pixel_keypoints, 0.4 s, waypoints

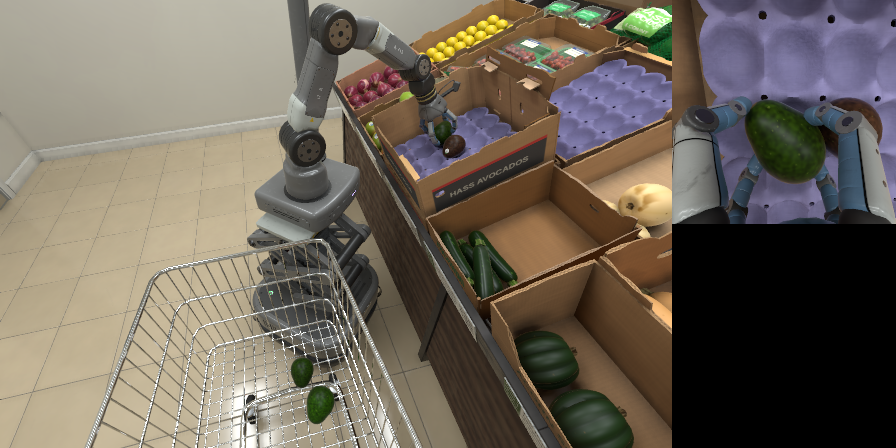R 336 -295 1022, 53 58 63, -42 82 -40, 82, tips 0 -47 123, 33 0 123, 0 48 123, -35 0 123. Camera 907, -4 -71 -70

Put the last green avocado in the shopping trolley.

R591289345614334340599363346t500508500i486500496m500487499r513500496
